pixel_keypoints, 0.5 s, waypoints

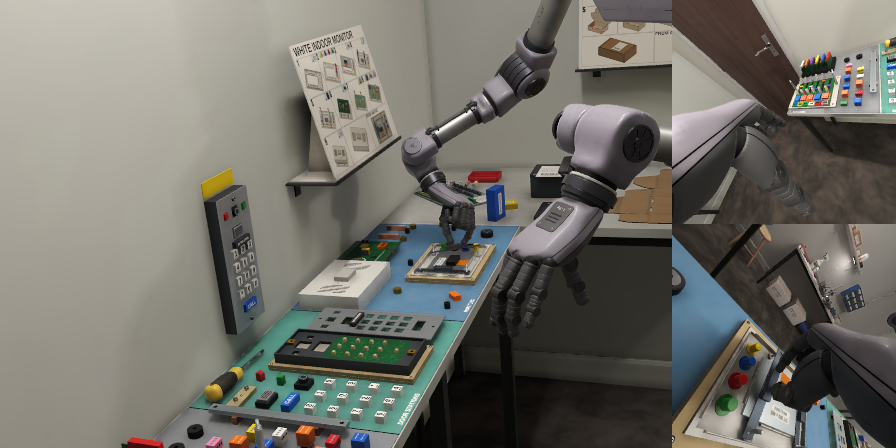R 291 37 1939, -4 100 -5, 85 1 -53, 8, tips 15 30 123, 22 62 125, 5 44 67, -12 42 60, -27 39 54. L 251 103 986, 11 95 30, 93 -21 31, 96, tips 15 12 123, 26 -105 124, 5 -106 125, -16 -106 122, -40 -102 103. Base. Camera 706, -11 -95 -30

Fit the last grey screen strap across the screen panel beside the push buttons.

R620445500611519501626520499t500490501i500508501m500499504r500499504l500499503 L699485500 B500500500
